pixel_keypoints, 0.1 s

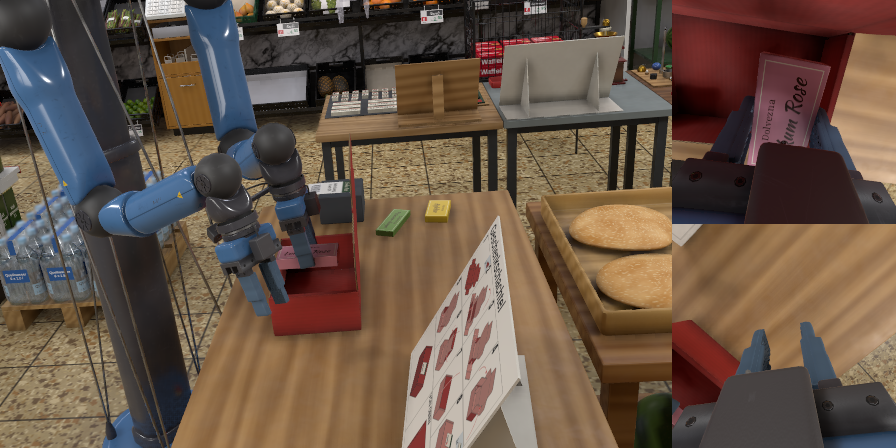R -107 129 1189, 36 91 19, -60 38 -70, 34. L -52 55 1372, 26 89 37, -7 40 -91, 57. Base. Camera 1538, -10 -91 -41

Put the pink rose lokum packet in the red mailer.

R407516500 L459466494475564498478538494 B500500500
